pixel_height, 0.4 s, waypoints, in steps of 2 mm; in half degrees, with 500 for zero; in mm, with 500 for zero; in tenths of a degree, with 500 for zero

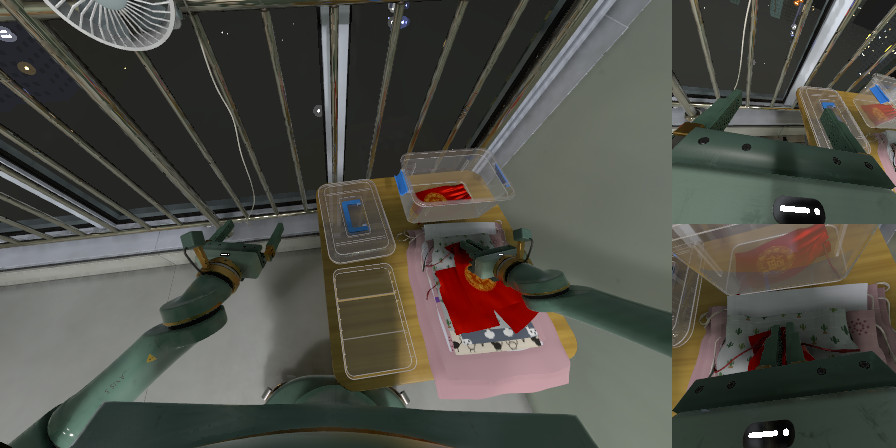R 368 572 262, -17 64 75, 97 0 22, 7. L -184 438 242, 14 36 92, 99 -9 -12, 110. Base. Camera 1090, 0 87 50, 100 0 0

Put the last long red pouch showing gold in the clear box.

R467244259499501500495 L253227326500500500500 B500501500
